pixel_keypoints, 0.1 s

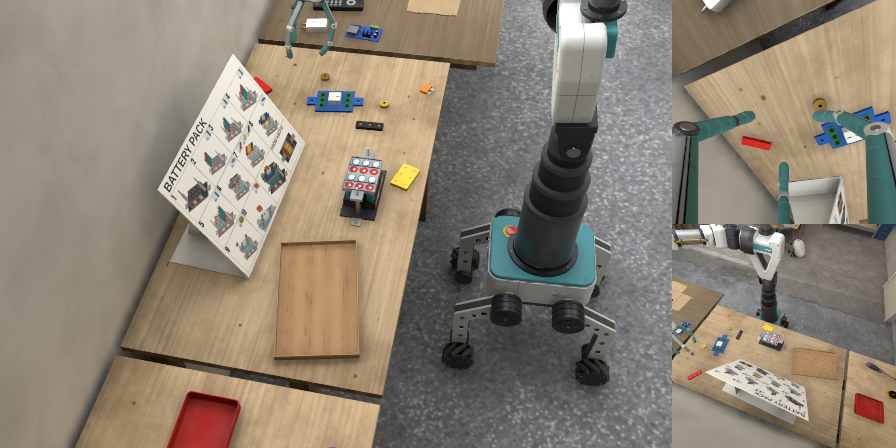R -90 -468 2000, -16 76 63, 45 63 -64, 92, tips 0 -52 200, 45 26 200, -45 26 200. Base. Camera 2176, -6 -61 -79

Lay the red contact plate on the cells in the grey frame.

R452190502436238502449269495t500500500i500500500m500501500 B500500500
